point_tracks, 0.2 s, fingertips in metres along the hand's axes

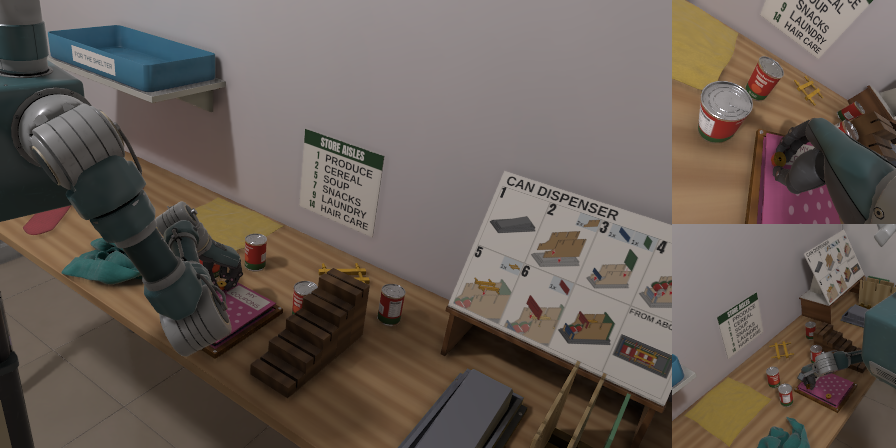R -276 145 1403, -10 88 47, 86 -16 49, 14, tips 15 34 124, 23 66 125, 6 60 125, -10 42 56, -22 42 51. Base. Camera 861, 10 -88 -47
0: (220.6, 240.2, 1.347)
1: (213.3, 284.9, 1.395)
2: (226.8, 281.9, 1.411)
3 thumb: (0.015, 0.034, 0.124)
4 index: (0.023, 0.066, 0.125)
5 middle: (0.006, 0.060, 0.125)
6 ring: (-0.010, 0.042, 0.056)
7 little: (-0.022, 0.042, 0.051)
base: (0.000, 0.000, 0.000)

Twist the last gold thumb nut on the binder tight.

0: (219.8, 239.5, 1.347)
1: (215.2, 282.5, 1.403)
2: (223.8, 282.8, 1.405)
3 thumb: (0.016, 0.043, 0.121)
4 index: (0.023, 0.062, 0.124)
5 middle: (0.006, 0.055, 0.123)
6 ring: (-0.010, 0.043, 0.056)
7 little: (-0.021, 0.042, 0.051)
